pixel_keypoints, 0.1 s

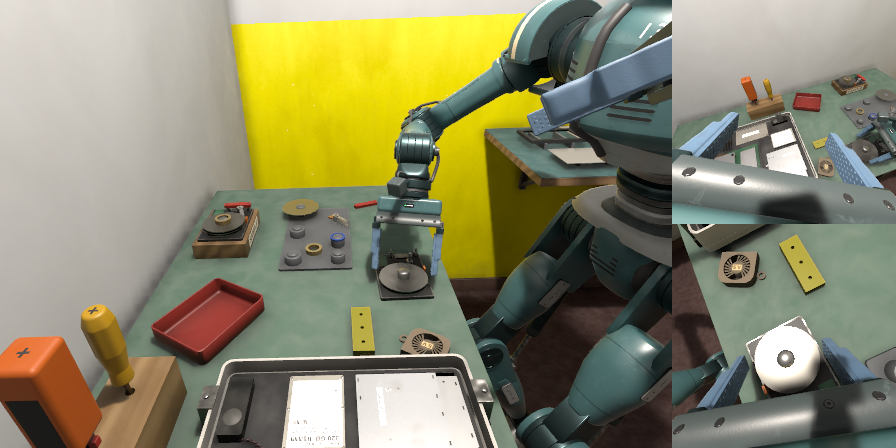R 123 75 720, -9 100 -1, -97 -9 22, 93. L 165 -84 303, -85 34 39, 37 -15 92, 110. Base. Camera 461, -3 -87 -49

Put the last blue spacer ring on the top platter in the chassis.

R569442495583544501542538491
